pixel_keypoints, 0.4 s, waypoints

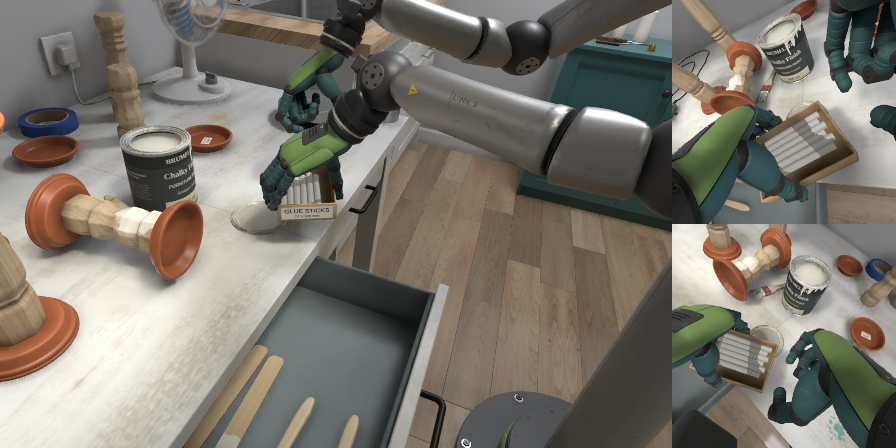R -34 -151 751, 17 95 27, -98 15 9, 22, tips 17 22 107, 17 72 108, 6 44 74, -10 40 68, -21 40 58. L -48 -49 705, -4 71 70, 100 -2 8, 86, tips 15 4 125, 21 -97 126, 4 -96 126, -13 -96 122, -28 -97 106. Camera 586, 8 -81 -58

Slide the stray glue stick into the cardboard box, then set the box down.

R474227522500335521463342520t498483515i498518518m500500500r500500498l500499501 L468354500498451500440453501t499483502i500508501m500506500r500503500l500500500
